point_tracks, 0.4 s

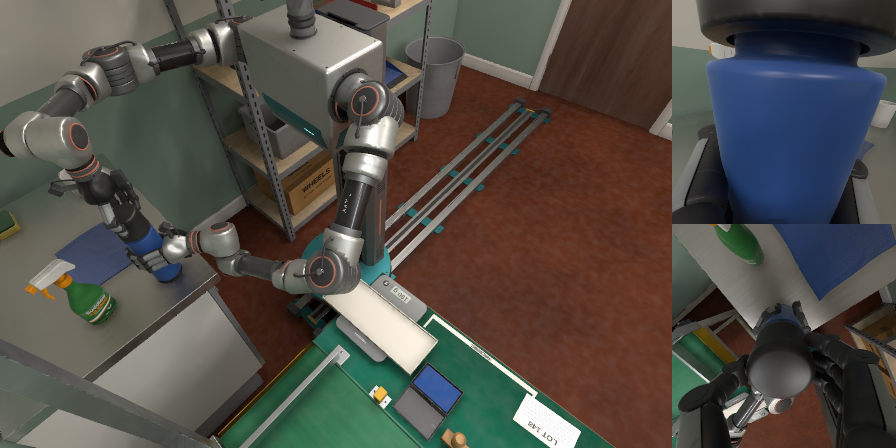R -500 -16 885, 8 62 78, -26 -74 62, 66, tips 0 -45 145, 23 31 147, 0 38 146, -23 32 146. L -529 70 983, -99 14 -1, -11 -77 63, 20, tips 0 24 146, 23 -13 139, 0 -13 139, -23 -14 139. Base. Camera 893, -8 -62 -78
0: (94.3, 180.3, 0.791)
1: (122.2, 229.8, 0.858)
2: (125.4, 203.3, 0.911)
3: (0.000, -0.045, 0.145)
4: (0.023, 0.031, 0.147)
5: (0.000, 0.038, 0.146)
6: (-0.023, 0.032, 0.146)
10: (179.2, 243.5, 0.984)
11: (135.6, 243.6, 0.995)
12: (132.2, 256.0, 0.970)
13: (0.000, 0.024, 0.146)
14: (0.023, -0.013, 0.139)
15: (0.000, -0.013, 0.139)
16: (-0.023, -0.014, 0.139)
base: (0.000, 0.000, 0.000)

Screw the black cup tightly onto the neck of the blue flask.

0: (95.7, 180.7, 0.792)
1: (111.7, 226.0, 0.870)
2: (138.1, 207.2, 0.901)
3: (0.000, -0.009, 0.137)
4: (0.023, 0.011, 0.142)
5: (0.000, 0.018, 0.143)
6: (-0.023, 0.012, 0.141)
10: (179.2, 240.0, 0.988)
11: (134.0, 247.0, 0.987)
12: (133.0, 254.7, 0.972)
13: (0.000, 0.000, 0.139)
14: (0.023, 0.001, 0.133)
15: (0.000, 0.000, 0.133)
16: (-0.023, 0.000, 0.133)
